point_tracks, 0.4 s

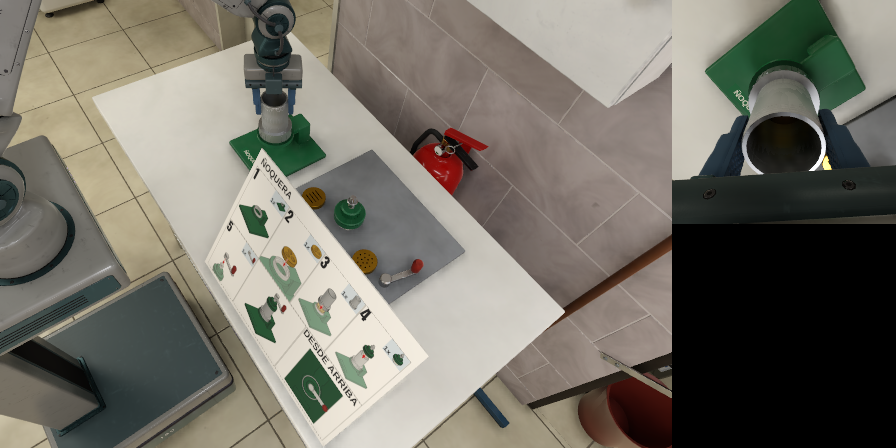R -132 -251 948, -9 51 85, 99 -4 13, 58. Base. Camera 841, 9 -51 -85
0: (272.1, 60.3, 0.845)
1: (255.3, 106.5, 0.943)
2: (291.7, 106.5, 0.953)
base: (0.000, 0.000, 0.000)

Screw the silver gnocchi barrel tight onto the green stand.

0: (273.2, 60.7, 0.844)
1: (262.8, 99.7, 0.954)
2: (286.8, 115.0, 0.937)
